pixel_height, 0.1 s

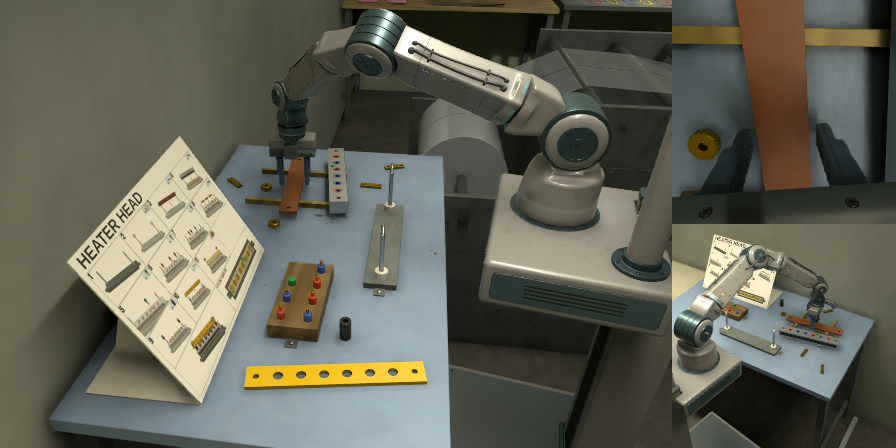R -109 674 1270, 0 100 -1, 100 0 -4, 53. Base. Camera 702, 0 54 84, 100 1 0

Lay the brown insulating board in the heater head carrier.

R293179027
